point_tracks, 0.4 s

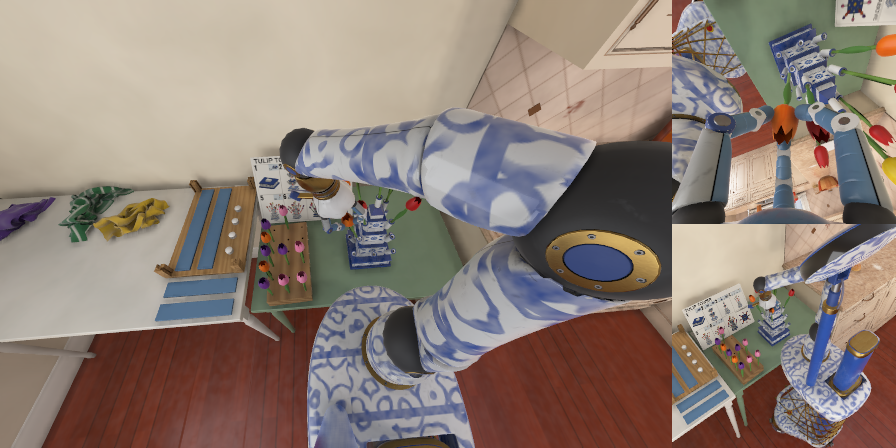R 28 -12 570, 31 39 86, 64 -76 11, 28, tips 0 -21 146, 20 11 146, -19 11 146. Base. Camera 866, 0 -57 -82
0: (330.3, 194.4, 0.467)
1: (339.9, 225.4, 0.568)
2: (351.9, 211.1, 0.573)
3: (0.000, -0.021, 0.146)
4: (0.020, 0.011, 0.146)
5: (-0.019, 0.011, 0.146)
base: (0.000, 0.000, 0.000)

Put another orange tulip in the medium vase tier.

0: (332.6, 197.7, 0.482)
1: (343.6, 224.7, 0.585)
2: (351.7, 215.1, 0.588)
3: (0.000, -0.013, 0.143)
4: (0.009, 0.005, 0.141)
5: (-0.008, 0.005, 0.142)
